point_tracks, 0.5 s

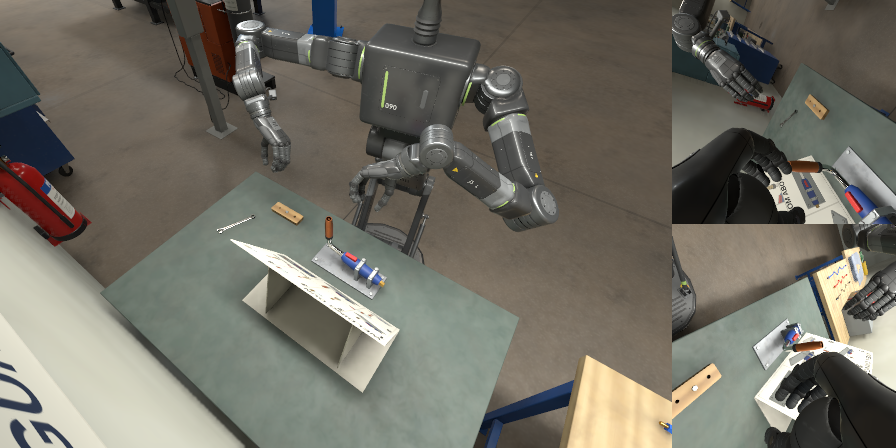R -190 -179 947, -28 82 50, 90 41 -16, 29, tips 15 25 124, 21 69 125, 3 68 125, -13 68 121, -27 71 110. L 85 -57 809, -26 82 51, 77 50 -40, 36, tips 15 -21 125, 21 -72 125, 4 -73 125, -12 -73 122, -27 -74 110. Base. Camera 878, 1 -62 -79
0: (279.6, 124.0, 0.887)
1: (264.7, 160.0, 0.951)
2: (278.7, 166.2, 0.943)
3: (0.015, 0.025, 0.124)
4: (0.021, 0.069, 0.125)
5: (0.003, 0.068, 0.125)
6: (-0.013, 0.068, 0.121)
7: (-0.027, 0.071, 0.110)
10: (384.4, 157.2, 0.747)
11: (377.5, 205.9, 0.797)
12: (359.6, 195.5, 0.820)
13: (0.015, -0.021, 0.125)
14: (0.021, -0.072, 0.125)
15: (0.004, -0.073, 0.125)
16: (-0.012, -0.073, 0.122)
17: (-0.027, -0.074, 0.110)
base: (0.000, 0.000, 0.000)

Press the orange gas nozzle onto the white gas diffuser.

0: (279.3, 124.1, 0.887)
1: (264.3, 160.0, 0.951)
2: (278.5, 166.3, 0.943)
3: (0.015, 0.024, 0.124)
5: (0.003, 0.069, 0.125)
7: (-0.027, 0.070, 0.110)
10: (388.3, 158.2, 0.747)
11: (381.4, 206.7, 0.798)
12: (363.3, 196.3, 0.821)
14: (0.021, -0.073, 0.125)
16: (-0.012, -0.073, 0.121)
17: (-0.027, -0.074, 0.109)
